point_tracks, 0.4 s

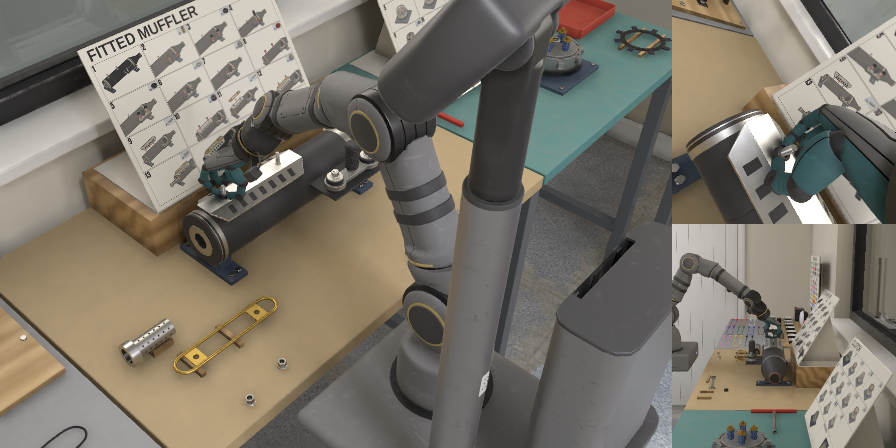R -192 -46 1399, 0 75 66, -92 -26 29, 6, tips 14 26 90, 15 52 91, 6 37 55. Base. Camera 1828, 0 -75 -66
0: (217.2, 139.4, 1.320)
1: (230.4, 198.2, 1.395)
2: (217.3, 194.6, 1.403)
3: (0.014, 0.026, 0.090)
4: (0.015, 0.052, 0.091)
5: (0.006, 0.037, 0.055)
base: (0.000, 0.000, 0.000)

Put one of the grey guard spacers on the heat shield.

0: (217.2, 140.0, 1.320)
1: (230.8, 198.9, 1.395)
2: (216.9, 195.0, 1.403)
3: (0.014, 0.025, 0.090)
4: (0.015, 0.053, 0.091)
